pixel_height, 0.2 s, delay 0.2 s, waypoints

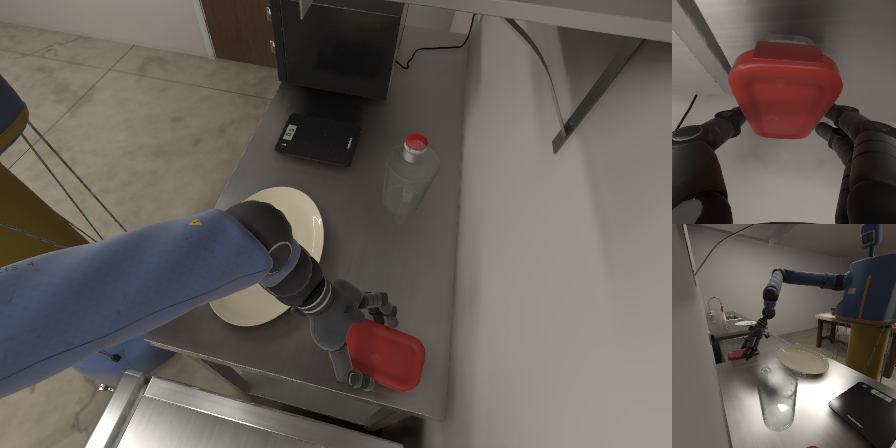R 91 650 157, 57 80 -21, 35 0 94, 93, tips 0 -60 177, 15 56 178, -15 55 178. Camera 720, 3 84 55, 100 -3 0

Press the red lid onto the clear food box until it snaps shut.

R374348066499500500484t500522498i500483499m500483499
